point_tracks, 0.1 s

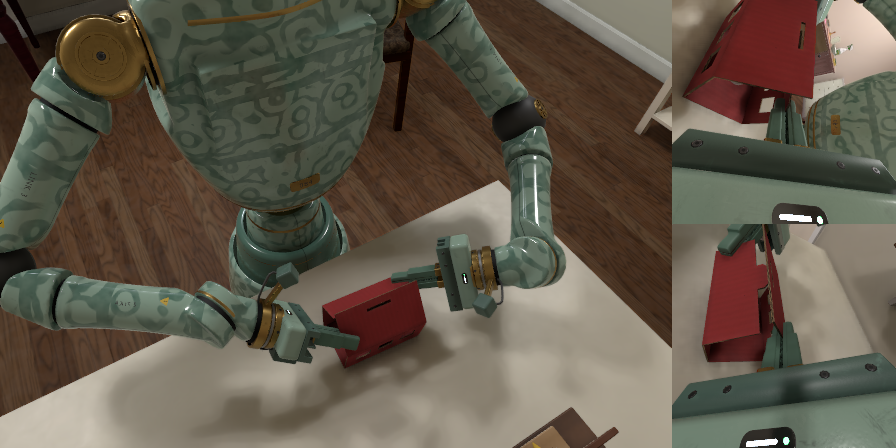R 20 177 749, 89 26 37, 33 19 -92, 1. L 105 94 817, -93 17 32, -27 -92 -28, 1. Base. Camera 1594, 0 -60 -80
0: (274.0, 325.5, 0.705)
1: (345.8, 336.8, 0.759)
2: (350.7, 342.5, 0.740)
10: (472.8, 269.4, 0.778)
11: (397.2, 274.1, 0.814)
12: (400.2, 285.4, 0.820)
base: (0.000, 0.000, 0.000)

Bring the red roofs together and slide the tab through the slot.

0: (273.0, 324.9, 0.707)
1: (344.6, 336.9, 0.761)
2: (349.4, 342.2, 0.743)
10: (473.6, 268.5, 0.778)
11: (398.4, 275.3, 0.815)
12: (401.4, 286.1, 0.820)
